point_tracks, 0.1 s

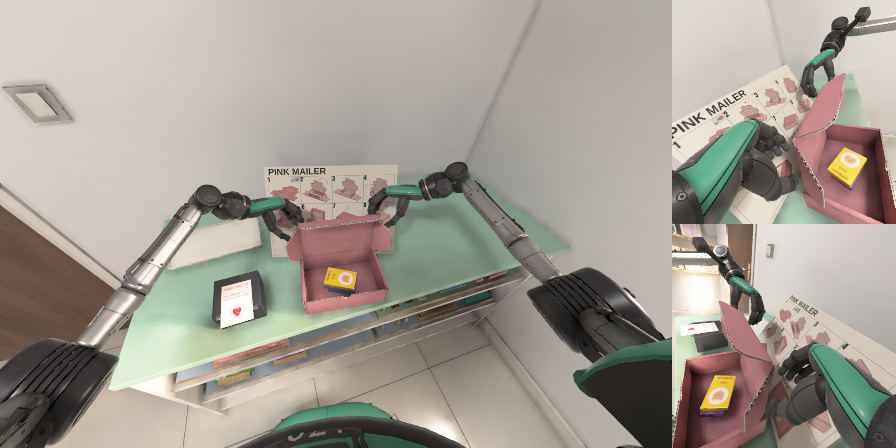R 125 -13 642, -43 79 43, -79 -56 24, 36, tips 15 21 124, 21 72 125, 4 72 125, -13 73 122, -27 75 109. L -118 16 613, 45 70 55, -59 70 -41, 36, tips 15 -22 125, 21 -73 126, 4 -73 125, -13 -73 122, -27 -75 109. Base. Head -8 42. Camera 628, 1 -71 -70
0: (402.3, 181.9, 0.591)
1: (387.0, 223.9, 0.635)
2: (370.7, 213.0, 0.649)
3: (0.015, 0.021, 0.124)
4: (0.021, 0.072, 0.125)
5: (0.004, 0.072, 0.125)
6: (-0.013, 0.073, 0.122)
7: (-0.027, 0.075, 0.109)
10: (264.5, 195.1, 0.547)
11: (284.9, 236.3, 0.601)
12: (298.5, 221.8, 0.624)
13: (0.015, -0.022, 0.125)
14: (0.021, -0.073, 0.126)
15: (0.004, -0.073, 0.125)
16: (-0.013, -0.073, 0.122)
17: (-0.027, -0.075, 0.109)
base: (0.000, 0.000, 0.000)
head: (-0.140, 0.732)

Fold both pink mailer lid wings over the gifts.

0: (401.6, 182.1, 0.590)
1: (386.4, 224.2, 0.634)
2: (370.0, 213.3, 0.648)
10: (265.1, 195.2, 0.546)
11: (285.4, 236.4, 0.601)
12: (299.1, 221.9, 0.624)
13: (0.015, -0.021, 0.125)
14: (0.021, -0.072, 0.126)
15: (0.004, -0.072, 0.125)
